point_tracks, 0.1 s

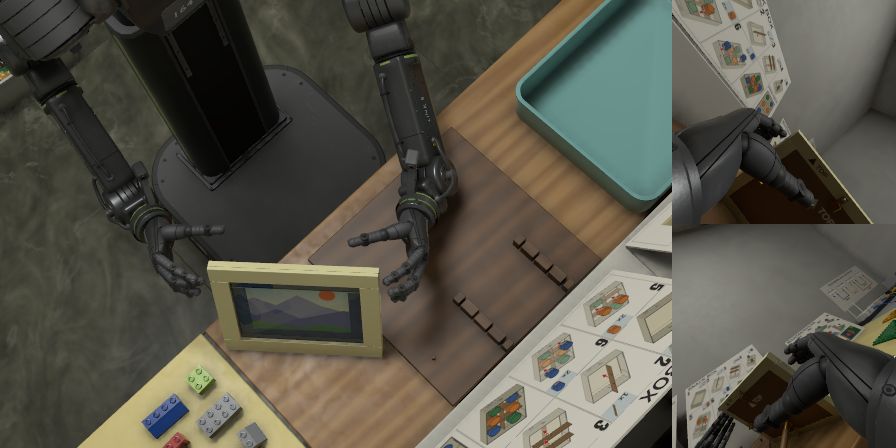R -189 45 1416, 94 13 -31, -30 72 -62, 81, tips 13 -11 103, 18 89 104, 3 80 107, -10 90 102, -24 87 86. L 55 57 1380, -82 42 -39, -57 -61 55, 80, tips 13 10 103, 16 -76 107, 3 -87 106, -11 -90 102, -24 -88 86. Base. Camera 1457, -10 -34 -94
0: (131.8, 243.0, 1.453)
1: (217.6, 228.9, 1.448)
2: (190.8, 280.4, 1.385)
3: (0.013, -0.011, 0.103)
4: (0.018, 0.089, 0.104)
5: (0.003, 0.080, 0.107)
6: (-0.010, 0.090, 0.102)
7: (-0.024, 0.087, 0.086)
10: (440.4, 227.5, 1.426)
11: (353.6, 241.2, 1.407)
12: (395.3, 285.8, 1.352)
13: (0.013, 0.010, 0.103)
14: (0.016, -0.076, 0.107)
15: (0.003, -0.087, 0.106)
16: (-0.011, -0.090, 0.102)
17: (-0.024, -0.088, 0.086)
base: (0.000, 0.000, 0.000)

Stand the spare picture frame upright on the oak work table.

0: (112.5, 235.9, 1.440)
1: (198.9, 221.8, 1.434)
2: (171.0, 273.8, 1.372)
3: (0.012, -0.011, 0.103)
4: (0.017, 0.090, 0.104)
5: (0.003, 0.089, 0.105)
7: (-0.024, 0.089, 0.086)
10: (460.0, 214.1, 1.410)
11: (372.3, 227.8, 1.392)
12: (415.5, 272.8, 1.336)
13: (0.012, 0.010, 0.103)
14: (0.017, -0.086, 0.105)
15: (0.003, -0.089, 0.105)
16: (-0.010, -0.091, 0.102)
